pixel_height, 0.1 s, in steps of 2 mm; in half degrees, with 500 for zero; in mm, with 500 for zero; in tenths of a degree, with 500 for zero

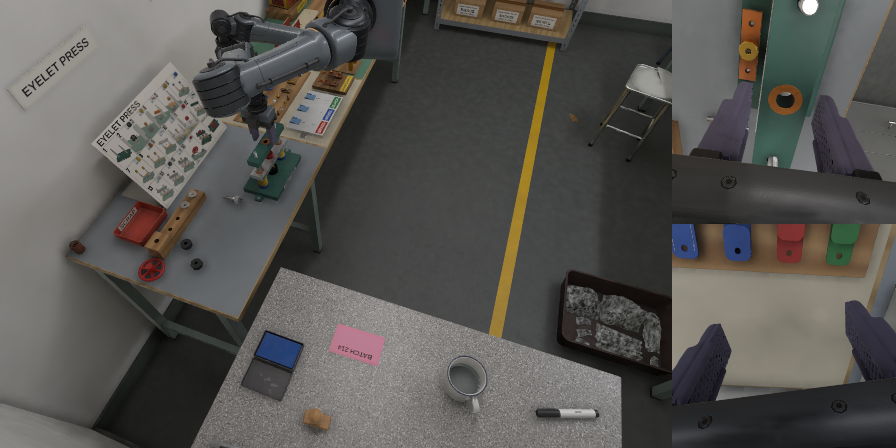R -423 984 1368, 0 100 0, -12 0 -99, 94. L -264 938 978, 0 100 0, 94 0 -35, 50. Base. Camera 1919, -3 83 56, 100 4 0

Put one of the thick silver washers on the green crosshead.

R234075468 L258132504500500500500 B500500500
